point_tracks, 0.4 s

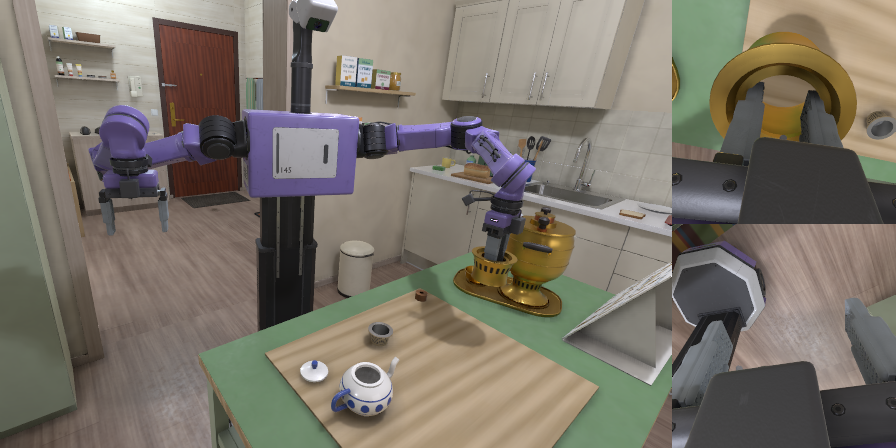R -437 6 778, -6 94 34, -94 6 -34, 94. L 391 84 872, -6 94 33, -73 18 -66, 32. Base. Camera 578, 6 -94 -34
0: (130.3, 172.1, 0.737)
1: (166.0, 224.2, 0.797)
2: (107.8, 227.4, 0.758)
10: (503.3, 210.6, 0.832)
11: (488.0, 259.4, 0.855)
12: (497.2, 254.2, 0.889)
base: (0.000, 0.000, 0.000)

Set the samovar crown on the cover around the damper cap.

0: (130.3, 172.1, 0.737)
1: (166.0, 224.1, 0.797)
2: (107.7, 227.3, 0.758)
10: (530.4, 176.9, 0.860)
11: (517.0, 225.8, 0.878)
12: (520.3, 220.4, 0.922)
